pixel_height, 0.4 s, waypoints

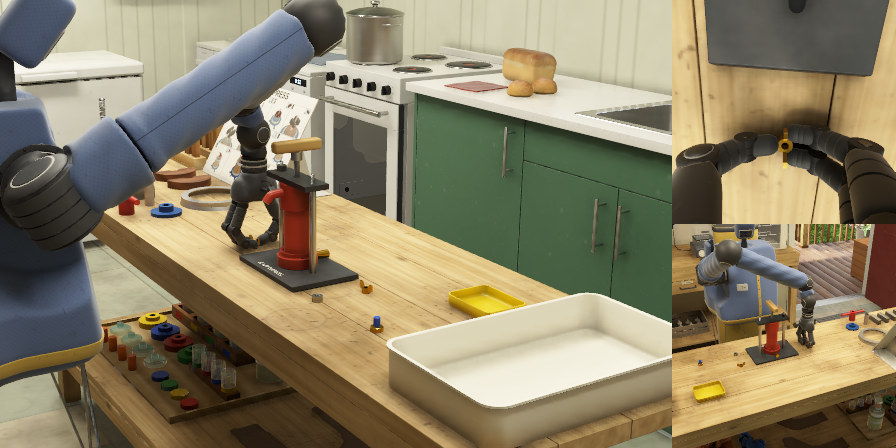R -183 740 2324, 0 100 -1, -85 -1 -53, 7, tips 0 -17 158, 15 11 160, -15 12 160. Camera 742, 0 28 96, 100 0 0

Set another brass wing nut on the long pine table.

R255244002500500500508t500495500i500505500m500505500
